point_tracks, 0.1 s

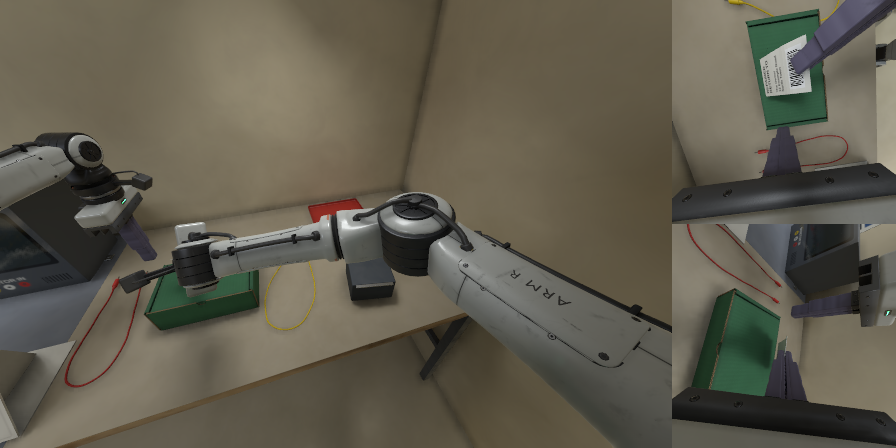R -344 75 536, -57 8 82, -17 -99 -3, 0. L -461 75 552, 0 78 62, 27 60 -75, 0. Base. Camera 571, 0 -78 -62
0: (194.4, 256.8, 0.438)
1: (192.1, 258.6, 0.536)
2: (190.6, 250.2, 0.535)
10: (118.3, 214.4, 0.477)
11: (146.2, 256.5, 0.544)
12: (149.2, 250.8, 0.559)
base: (0.000, 0.000, 0.000)

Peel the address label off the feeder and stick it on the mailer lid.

0: (195.9, 256.8, 0.439)
1: (193.2, 258.9, 0.537)
2: (191.4, 249.7, 0.536)
10: (118.4, 214.3, 0.477)
11: (146.4, 256.5, 0.544)
12: (149.3, 250.7, 0.559)
